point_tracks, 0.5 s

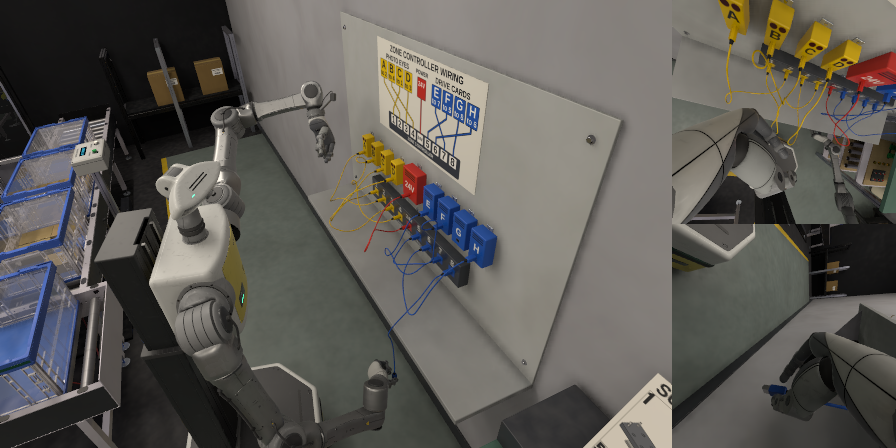R 200 551 1505, 70 28 66, -52 -44 73, 10, tips 16 32 134, 16 69 135, 7 47 80, -11 44 71. L -41 -236 1451, -8 86 -50, -42 -48 -77, 10, tips 15 -32 134, 16 -69 135, 7 -47 80, -11 -43 71. Base. Camera 1856, -10 -79 -60
0: (369.0, 373.7, 1.426)
1: (392.9, 378.1, 1.494)
2: (387.8, 372.3, 1.516)
3: (0.016, 0.032, 0.134)
4: (0.016, 0.069, 0.135)
5: (0.007, 0.047, 0.080)
6: (-0.011, 0.044, 0.071)
10: (326.4, 129.3, 1.510)
11: (321.2, 152.6, 1.439)
12: (325.1, 157.8, 1.462)
13: (0.015, -0.032, 0.134)
14: (0.016, -0.069, 0.135)
15: (0.007, -0.047, 0.080)
16: (-0.011, -0.043, 0.071)
base: (0.000, 0.000, 0.000)

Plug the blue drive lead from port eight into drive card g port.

0: (370.9, 372.5, 1.428)
1: (394.7, 377.1, 1.496)
2: (389.6, 371.2, 1.518)
3: (0.015, 0.032, 0.134)
6: (-0.011, 0.044, 0.072)
10: (326.3, 129.3, 1.510)
11: (321.1, 152.6, 1.439)
12: (325.1, 157.9, 1.462)
13: (0.016, -0.031, 0.134)
